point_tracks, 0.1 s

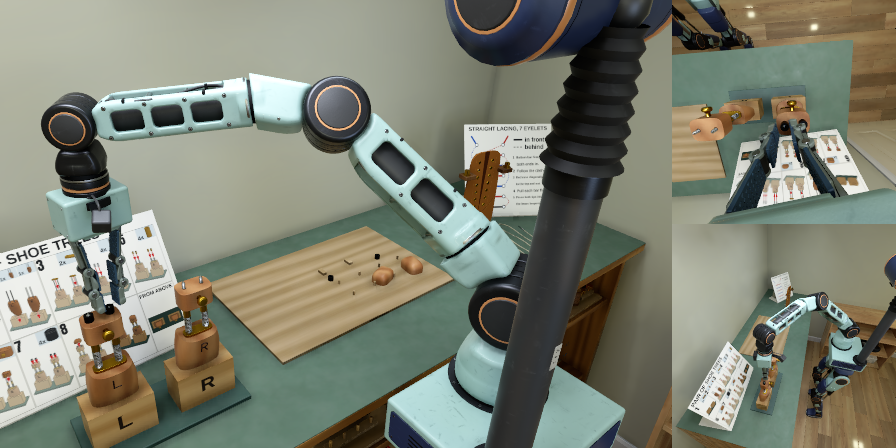R -360 111 864, -3 89 46, -67 32 -67, 21. Base. Camera 811, 3 -88 -47
0: (93.4, 226.3, 0.809)
1: (118.4, 288.6, 0.878)
2: (93.8, 299.2, 0.850)
base: (0.000, 0.000, 0.000)

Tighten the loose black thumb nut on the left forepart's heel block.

0: (93.3, 229.0, 0.810)
1: (114.5, 289.1, 0.883)
2: (98.4, 303.4, 0.848)
